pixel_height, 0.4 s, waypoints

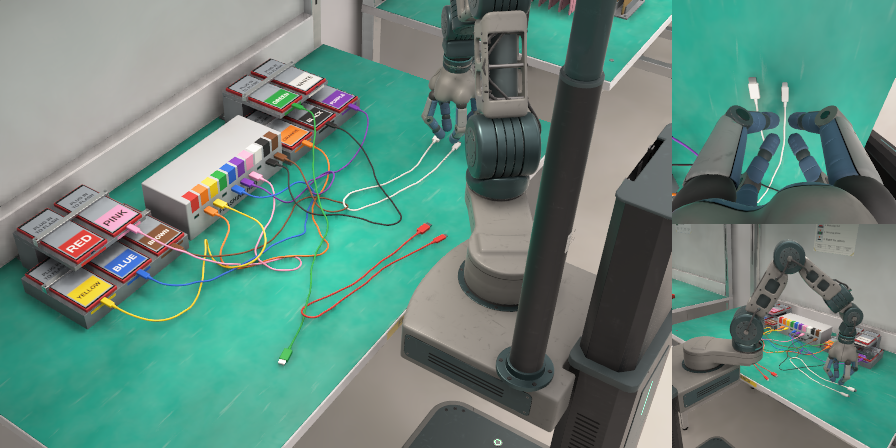R 248 1135 1666, 0 100 0, 23 0 -97, 24, tips 0 -22 157, 21 0 157, 0 21 158, -22 0 158. Base. Camera 1201, 0 64 77, 100 0 0

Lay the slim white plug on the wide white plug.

R456136029500499500499t500500500i500500500m500500500r500500500 B500500500
